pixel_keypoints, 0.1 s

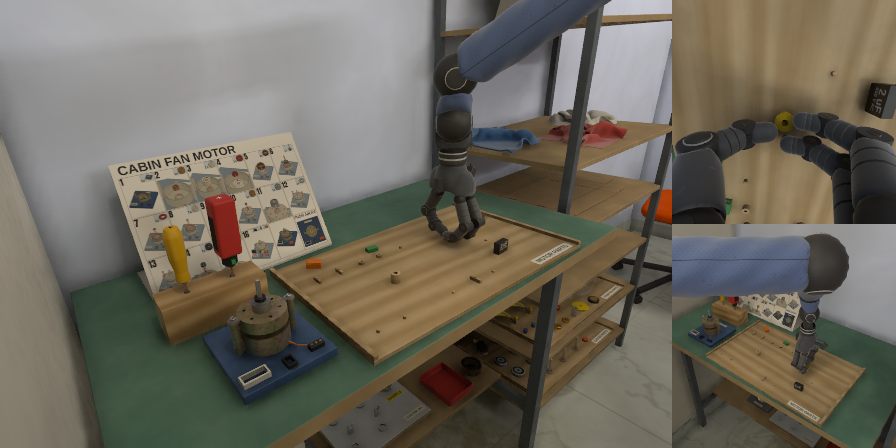R 268 29 967, 7 92 38, 59 27 -76, 9, tips 0 -19 159, 15 19 161, -15 6 159. Base. Camera 445, -7 -92 -39

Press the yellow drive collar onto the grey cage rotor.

R611435488606507485613511492t500504498i500496499m500500500 B500500500
